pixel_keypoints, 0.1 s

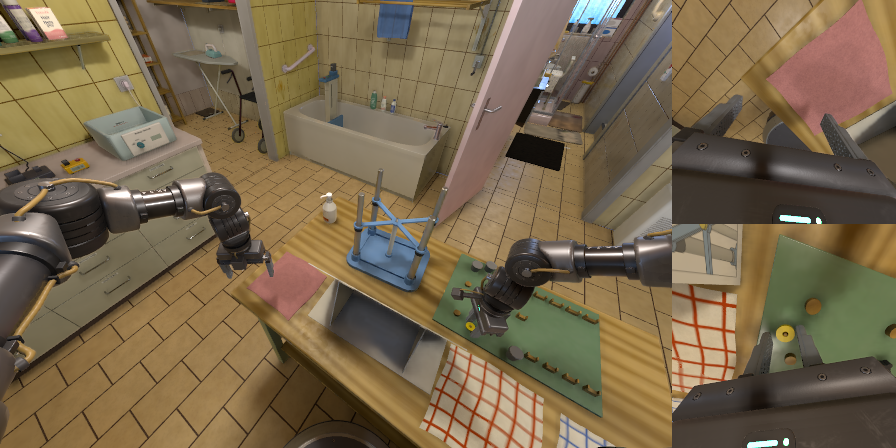R 387 289 704, 1 71 71, 10 -70 70, 34. L -251 144 734, 0 71 70, 100 -3 3, 110. Base. Camera 727, 0 -71 -71

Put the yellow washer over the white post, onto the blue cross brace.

R653622499638665500632637499 L403532500 B500500500
